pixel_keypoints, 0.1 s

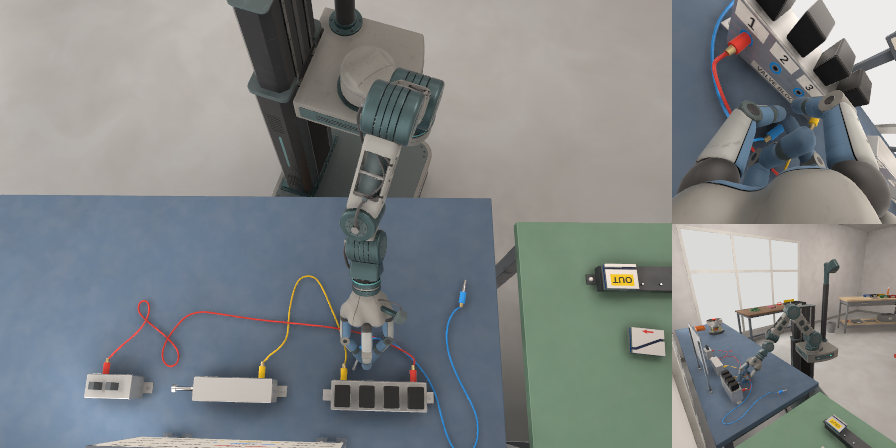R 67 286 1218, 2 93 36, -100 0 5, 1, tips 0 -10 157, 27 0 158, 0 10 157, 24 0 99. Base. Camera 1292, -5 -30 -95

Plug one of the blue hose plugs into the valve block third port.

R529623500533695500527695499t500500500i500500500m500500500r500500501
